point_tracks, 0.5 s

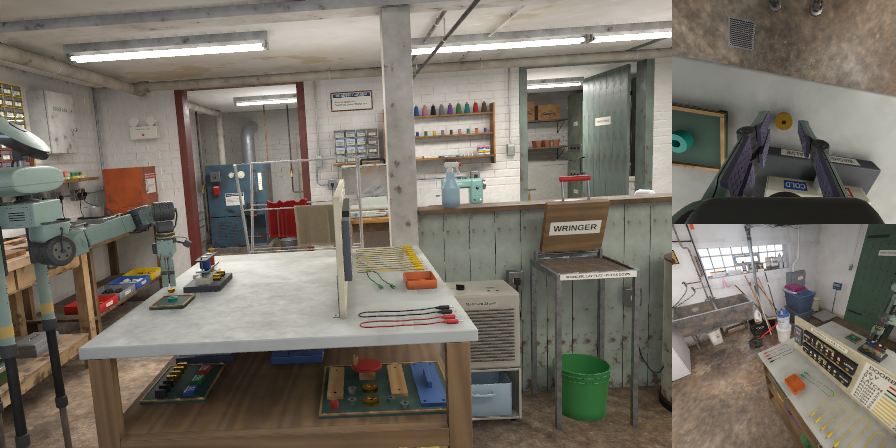R -589 199 1860, 6 99 14, -14 -13 98, 36. Base. Camera 1316, -6 -99 -13
0: (165.8, 245.7, 1.843)
1: (167.8, 280.8, 1.832)
2: (170.5, 277.1, 1.887)
base: (0.000, 0.000, 0.000)

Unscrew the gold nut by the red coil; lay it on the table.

0: (165.1, 225.7, 1.838)
1: (166.5, 260.8, 1.827)
2: (170.6, 257.6, 1.883)
